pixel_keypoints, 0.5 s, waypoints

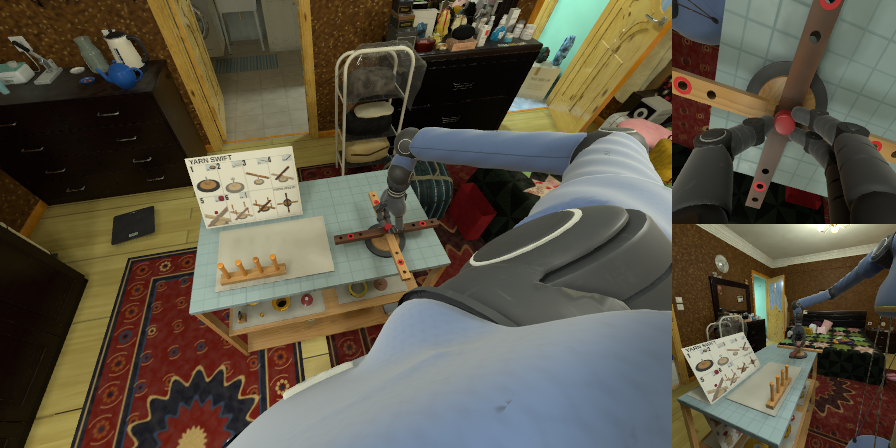R 205 7 1042, 2 63 78, -45 -69 56, 19, tips 0 -23 177, 15 19 178, -15 17 178. Base. Head -34 52. Camera 940, 0 -60 -80

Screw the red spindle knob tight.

R556470500551504503552497496t500514495i500490496m500491497 B500500500
